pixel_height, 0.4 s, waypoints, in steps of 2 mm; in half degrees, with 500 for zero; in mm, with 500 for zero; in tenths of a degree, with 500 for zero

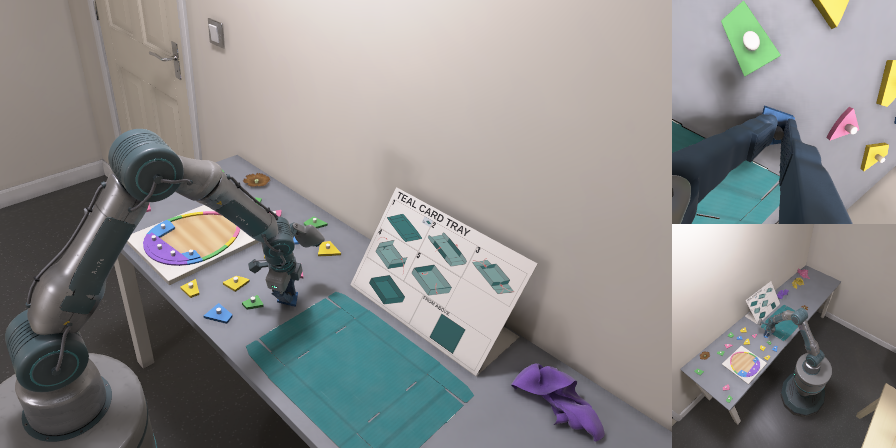R -80 996 1093, 9 95 30, 27 -31 91, 11. Base. Camera 1768, 3 57 82, 100 -5 0

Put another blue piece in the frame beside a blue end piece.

R287282401500498500497
